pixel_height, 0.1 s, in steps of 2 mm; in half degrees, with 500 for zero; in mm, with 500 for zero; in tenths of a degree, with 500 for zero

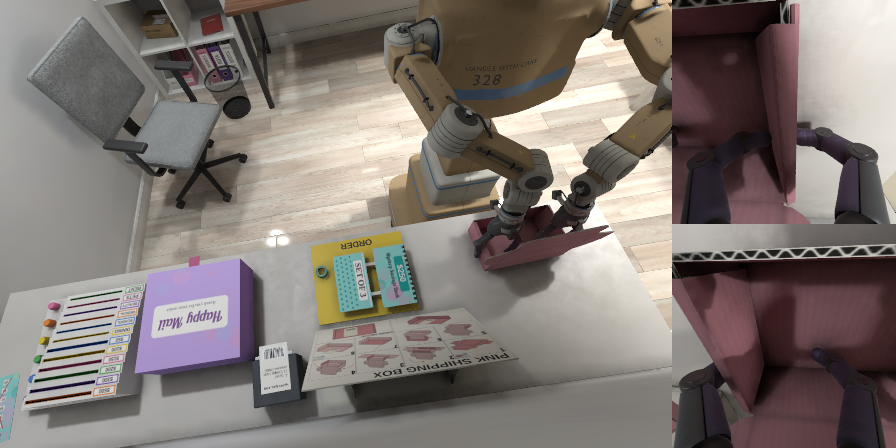R 354 945 352, -4 96 -29, 99 8 11, 71, tips 0 -49 146, 0 39 146. L 528 954 378, -1 97 -23, 98 5 17, 21, tips 0 17 128, 0 -20 128. Base. Camera 1767, -11 89 44, 99 12 0

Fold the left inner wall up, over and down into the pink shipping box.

R493251409500500501502t500503500i500505501 L552241406500500500479t500486494i500510497 B500500500
